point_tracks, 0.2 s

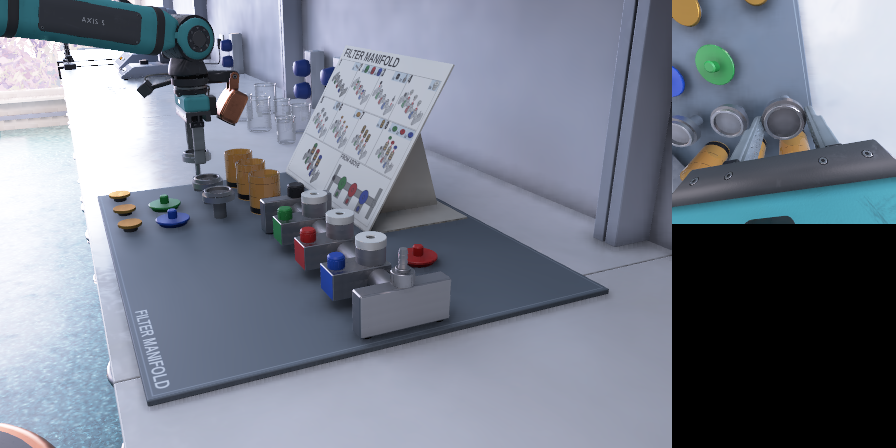R -278 -139 1280, 2 94 35, -39 -31 87, 56. Base. Camera 391, -2 -94 -35
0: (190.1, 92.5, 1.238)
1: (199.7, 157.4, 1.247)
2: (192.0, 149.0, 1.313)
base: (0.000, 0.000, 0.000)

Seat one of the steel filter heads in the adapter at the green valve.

0: (193.1, 79.4, 1.216)
1: (202.3, 145.0, 1.229)
2: (195.5, 138.2, 1.286)
